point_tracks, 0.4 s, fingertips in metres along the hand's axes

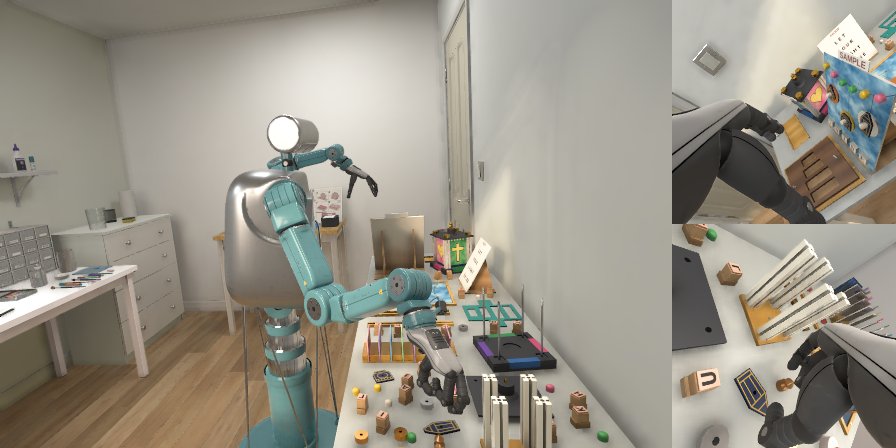R 188 329 714, -6 99 11, 39 13 -91, 29, tips 15 17 107, 16 78 108, 6 43 74. L 115 -129 1740, 8 98 17, -99 6 12, 96, tips 15 12 123, 21 -106 124, 4 -106 125. Base. Camera 507, -8 -98 -17
0: (444.6, 340.9, 0.701)
1: (430.4, 397.1, 0.737)
2: (447.2, 411.7, 0.692)
3 thumb: (0.015, 0.017, 0.107)
4 index: (0.016, 0.078, 0.108)
5 middle: (0.006, 0.043, 0.074)
10: (359.0, 166.6, 1.720)
11: (347.9, 194.8, 1.747)
12: (374.0, 193.0, 1.732)
13 thumb: (0.015, 0.012, 0.123)
14 index: (0.021, -0.106, 0.124)
15 middle: (0.004, -0.106, 0.125)
base: (0.000, 0.000, 0.000)

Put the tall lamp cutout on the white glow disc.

0: (438.9, 342.6, 0.695)
1: (429.4, 398.9, 0.732)
2: (451.5, 411.2, 0.693)
3 thumb: (0.015, 0.016, 0.107)
4 index: (0.015, 0.078, 0.108)
10: (359.0, 166.5, 1.720)
11: (347.9, 194.8, 1.747)
12: (374.1, 192.9, 1.732)
